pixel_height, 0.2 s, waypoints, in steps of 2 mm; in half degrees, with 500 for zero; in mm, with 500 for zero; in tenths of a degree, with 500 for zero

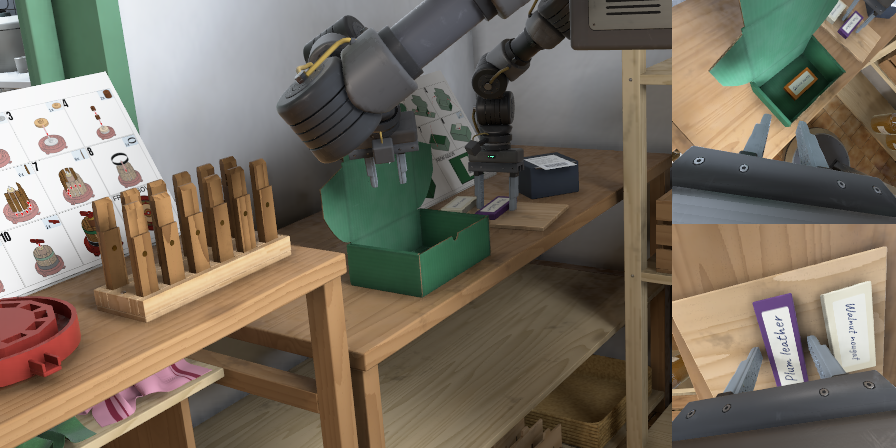R 294 575 1976, -5 99 -9, -86 0 50, 64. L 49 376 1514, 6 84 54, 100 -5 -4, 36. Base. Camera 1331, -3 28 96, 100 10 0

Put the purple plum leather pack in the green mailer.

R496203378500500500497 L387176477 B500500500
